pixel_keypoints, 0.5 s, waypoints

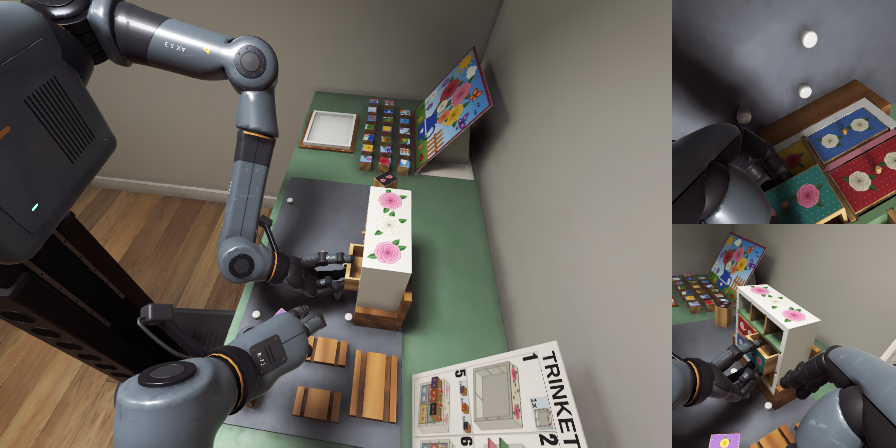R -93 162 485, -21 28 94, 89 -34 30, 96, tips 17 -11 122, 29 103 124, 6 106 125, -13 40 67. L 26 91 676, 99 -15 -3, -12 -64 -76, 40, tips 17 -17 124, 26 -73 125, 6 -74 125, -14 -42 57. Base. Camera 719, 2 -64 -77

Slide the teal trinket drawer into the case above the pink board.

R440665500t501499500i500502499m500500500 L455576500510549495513577505t500505500i500495500m500495501r500501500 B500500500
